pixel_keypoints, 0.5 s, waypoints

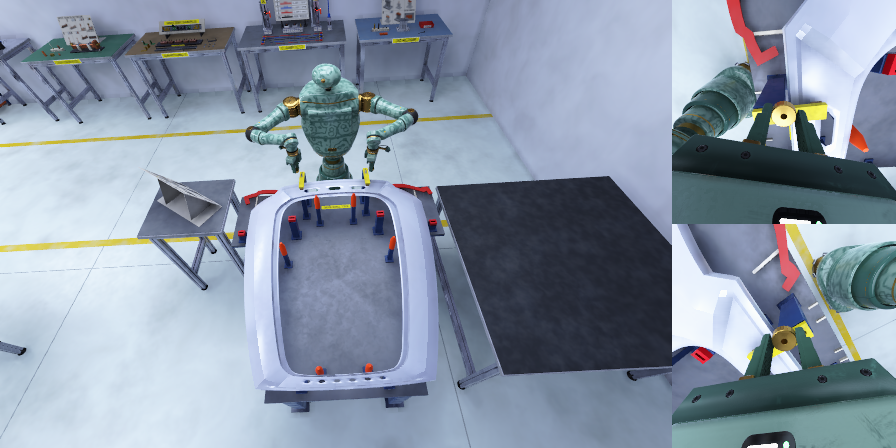R -246 -336 1717, 3 60 80, 34 -76 56, 32. L 216 -343 1696, 5 60 80, -26 78 -57, 33. Base. Camera 1481, -4 -60 -80

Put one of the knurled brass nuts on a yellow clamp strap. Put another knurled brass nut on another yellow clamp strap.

R461397497462422500465417494 L530390507529417510530411504
